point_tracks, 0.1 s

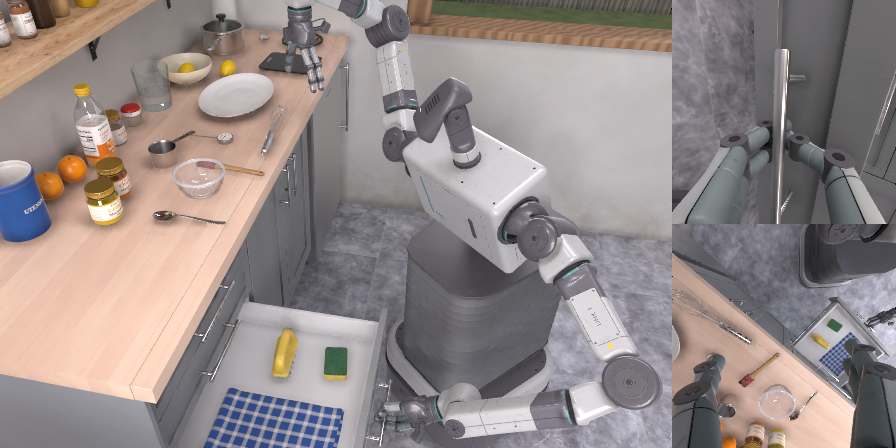R -88 -387 1460, 0 79 61, 54 51 -66, 126, tips 0 -75 146, 12 74 147, -12 74 147. L 111 502 1437, -82 32 48, -53 -73 -43, 0, tips 0 1 142, 12 0 145, -12 0 145. Camera 1312, 0 -79 -61
0: (299.5, 29.2, 1.387)
1: (287.7, 66.0, 1.509)
2: (315.9, 84.9, 1.412)
3: (0.000, -0.075, 0.146)
4: (0.012, 0.074, 0.147)
5: (-0.012, 0.074, 0.147)
10: (419.4, 410.2, 1.380)
11: (376.0, 415.5, 1.432)
12: (379.9, 420.0, 1.441)
13: (0.000, 0.001, 0.142)
14: (0.012, 0.000, 0.145)
15: (-0.012, 0.000, 0.145)

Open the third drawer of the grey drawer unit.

0: (299.6, 29.1, 1.387)
1: (287.9, 65.9, 1.509)
2: (316.1, 84.8, 1.412)
10: (420.3, 410.4, 1.378)
11: (376.8, 415.7, 1.431)
12: (380.7, 420.2, 1.440)
13: (0.000, 0.006, 0.144)
14: (0.012, -0.004, 0.146)
15: (-0.012, -0.004, 0.146)
